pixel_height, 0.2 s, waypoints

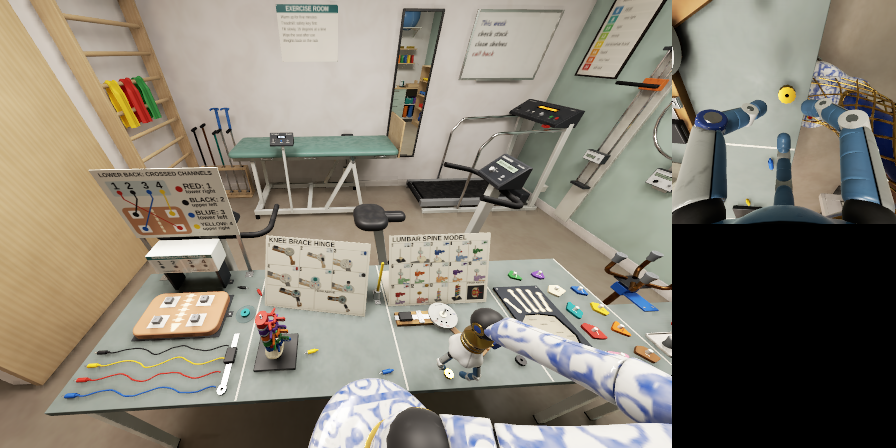R 365 775 287, -1 100 2, -36 1 -93, 46, tips 0 -31 147, 27 15 147, -27 15 147. Base. Camera 852, 0 61 79, 100 0 0

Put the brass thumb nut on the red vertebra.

R454365075500499499501i500500500m500500500 B500500500
